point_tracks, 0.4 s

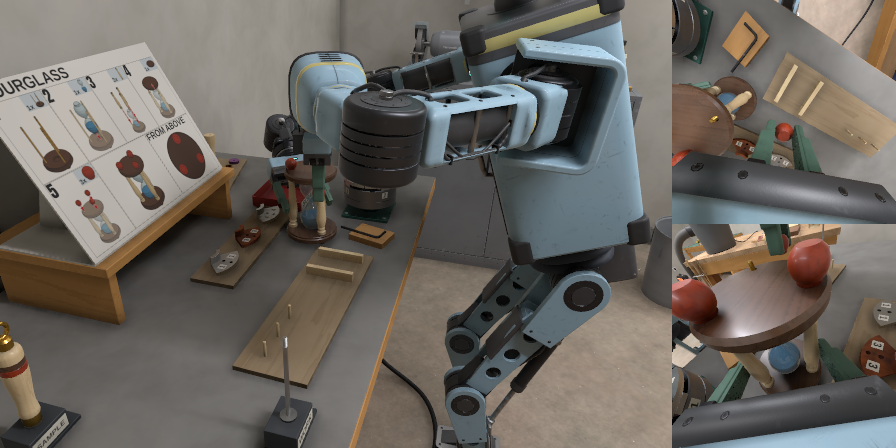R -62 -46 1126, 35 80 -49, -92 18 -35, 88. L -32 -61 965, -1 88 47, -3 47 -88, 24. Base. Camera 559, 1 -88 -47
0: (289.5, 160.7, 1.185)
1: (329.4, 197.7, 1.146)
2: (282.8, 206.1, 1.107)
10: (317.7, 127.7, 0.908)
11: (317.2, 195.2, 0.945)
12: (318.6, 185.5, 0.984)
base: (0.000, 0.000, 0.000)

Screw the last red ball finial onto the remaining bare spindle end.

0: (289.6, 160.6, 1.184)
1: (327.9, 197.8, 1.144)
2: (284.5, 205.7, 1.108)
10: (319.9, 104.3, 0.944)
11: (325.8, 168.6, 0.989)
12: (314.3, 163.2, 1.013)
